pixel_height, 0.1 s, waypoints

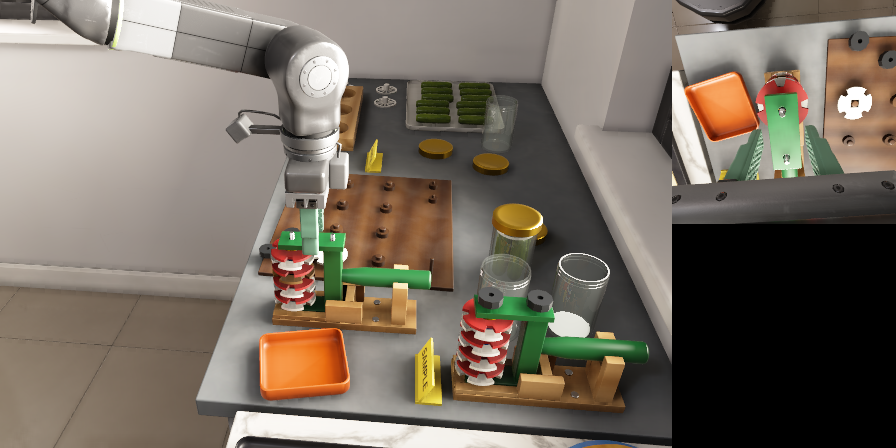R -34 457 667, 0 100 0, 10 0 100, 44. Base. Camera 596, 0 55 83, 100 1 0

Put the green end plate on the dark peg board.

R312235136500498500500 B500500500
